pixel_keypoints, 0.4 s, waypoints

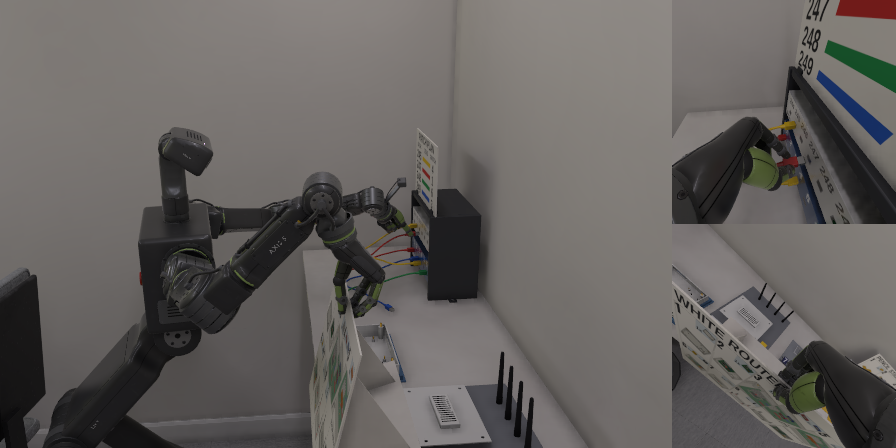R 24 149 1227, -25 93 26, 94 18 27, 0, tips 15 36 124, 21 49 125, 4 48 124, -12 45 120, -28 48 109. L 231 24 2195, 66 68 32, 16 29 -94, 1, tips 14 -34 125, 16 -56 126, 6 -45 63, -10 -42 56, -22 -42 51. Base. Camera 905, -2 -95 -32

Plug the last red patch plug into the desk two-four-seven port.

R530531500t499527488i498482492m501496498r501496497l500500500 L550469499573510502573509498t505467485i507532483m500500501r500500500l501501501 B500500500
